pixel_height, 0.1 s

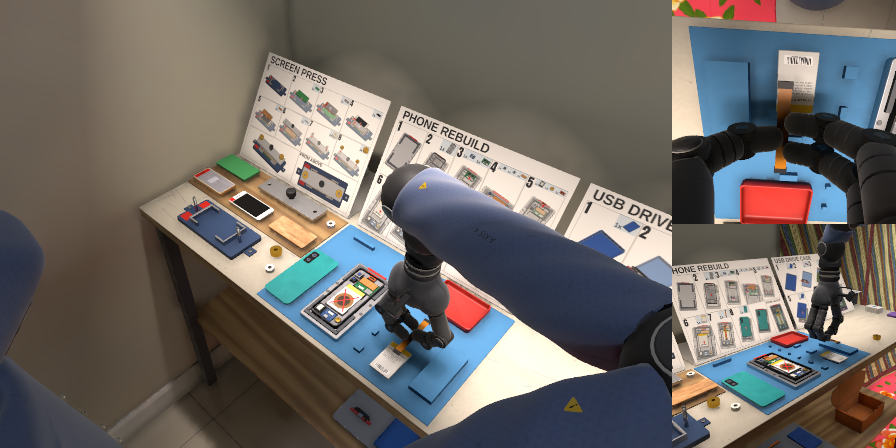R 130 805 605, -1 100 1, -73 -1 68, 0, tips 0 -12 158, 15 10 159, -15 10 159. Camera 860, -1 66 75, 100 1 0

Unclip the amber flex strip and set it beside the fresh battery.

R431349051499500500500t500501499i500498500m500499499
